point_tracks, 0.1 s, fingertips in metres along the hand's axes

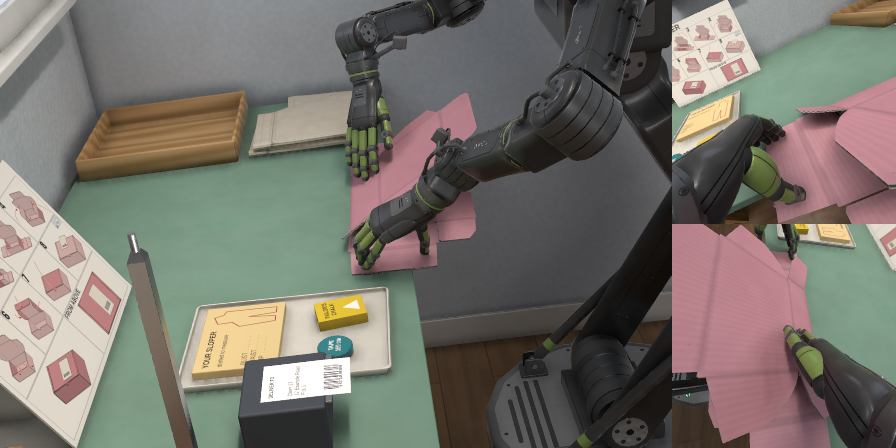R 117 -159 1933, 56 64 52, -40 76 -51, 29, tips 55 104 74, 27 142 98, 4 153 102, -17 145 97, -40 123 85. L 98 45 1637, 8 70 71, 100 -7 -4, 83, tips 16 2 124, 21 -96 126, 4 -96 125, -12 -97 122, -28 -96 107. Base. Camera 1598, -14 -88 -46
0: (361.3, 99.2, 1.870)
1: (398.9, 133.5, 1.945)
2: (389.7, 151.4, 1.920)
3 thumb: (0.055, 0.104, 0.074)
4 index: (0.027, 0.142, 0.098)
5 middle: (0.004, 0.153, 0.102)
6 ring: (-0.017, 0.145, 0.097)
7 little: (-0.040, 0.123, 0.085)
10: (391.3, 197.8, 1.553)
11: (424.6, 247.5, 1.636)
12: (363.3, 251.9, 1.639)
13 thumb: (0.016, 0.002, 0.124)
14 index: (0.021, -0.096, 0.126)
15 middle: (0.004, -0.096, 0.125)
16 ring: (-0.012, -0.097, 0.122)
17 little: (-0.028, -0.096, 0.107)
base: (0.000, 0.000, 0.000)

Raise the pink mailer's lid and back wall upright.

0: (361.7, 100.8, 1.871)
1: (400.5, 133.6, 1.945)
2: (392.7, 150.6, 1.923)
3 thumb: (0.056, 0.105, 0.075)
4 index: (0.026, 0.138, 0.103)
5 middle: (0.004, 0.150, 0.106)
6 ring: (-0.017, 0.144, 0.097)
10: (393.5, 201.1, 1.557)
11: (424.9, 251.0, 1.640)
12: (364.8, 254.6, 1.643)
13 thumb: (0.015, 0.000, 0.125)
14 index: (0.021, -0.096, 0.125)
16 ring: (-0.012, -0.096, 0.122)
17 little: (-0.028, -0.097, 0.106)
